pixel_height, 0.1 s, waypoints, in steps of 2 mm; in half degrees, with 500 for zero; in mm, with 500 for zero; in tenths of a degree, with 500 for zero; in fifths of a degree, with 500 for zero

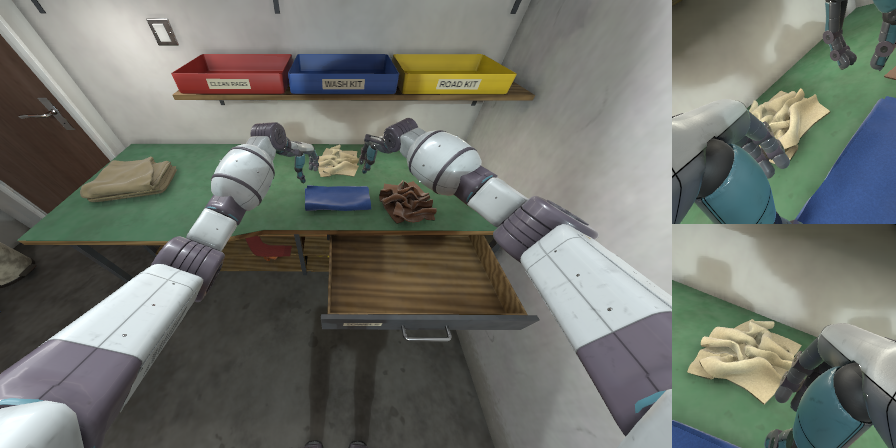R 119 539 804, -27 96 7, -3 -8 100, 32, tips 21 32 153, 30 84 155, 6 85 154. L -114 554 771, 11 99 4, -47 9 -88, 62, tips 21 -17 153, 30 -99 155, 6 -99 155. Base. Head 0 49. Camera 1464, 0 75 66, 100 0 0

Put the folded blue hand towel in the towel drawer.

R364164462500500500499t500500500i500500500 L307173453501511504499t500500500i500500500m500500500 B501500500 E503499
